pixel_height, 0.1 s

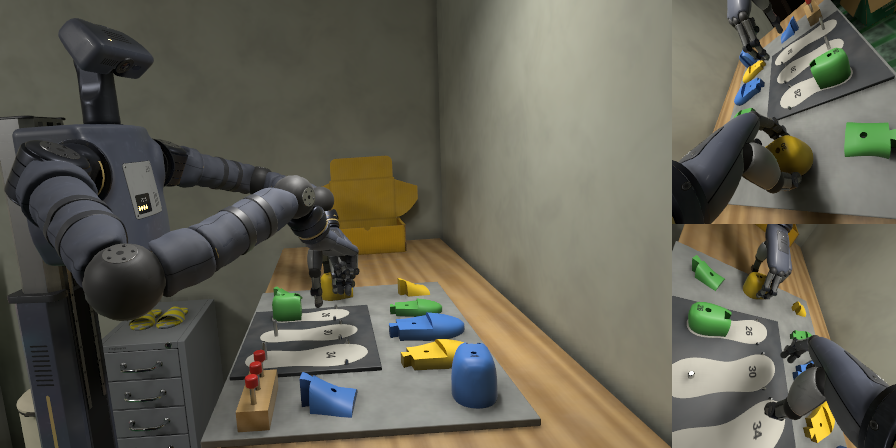R -27 295 905, 3 100 -7, 55 4 84, 73, tips 15 3 125, 24 91 125, 7 91 126, -10 40 66, -21 39 59. L -28 355 1169, 0 100 0, -36 0 93, 52, tips 15 -11 125, 24 -78 126, 7 -79 126, -10 -40 67, -21 -39 60. Camera 402, -1 17 98, 100 6 0

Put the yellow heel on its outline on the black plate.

R351297109497523497507t500496500i500503500m500503500r500500500l500500499 L333283046500500500483t502472494i499512497m499510496r500500498l500500497
